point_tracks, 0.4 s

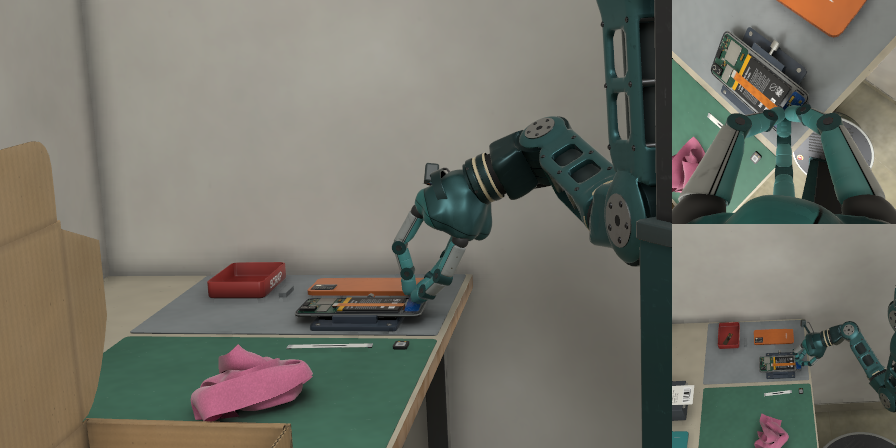R 103 80 1412, -38 85 36, 90 42 -5, 1, tips 0 -8 152, 9 5 153, -7 4 154. Base. Camera 395, -6 -98 -19
0: (456.6, 204.7, 1.369)
1: (409.2, 283.0, 1.413)
2: (424.3, 290.1, 1.412)
3: (0.000, -0.008, 0.152)
4: (0.009, 0.005, 0.153)
5: (-0.007, 0.004, 0.154)
base: (0.000, 0.000, 0.000)

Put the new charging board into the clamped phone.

0: (455.8, 209.2, 1.370)
1: (408.9, 287.4, 1.413)
2: (423.3, 294.2, 1.412)
3: (0.000, -0.005, 0.151)
4: (0.004, 0.002, 0.150)
5: (-0.001, 0.001, 0.150)
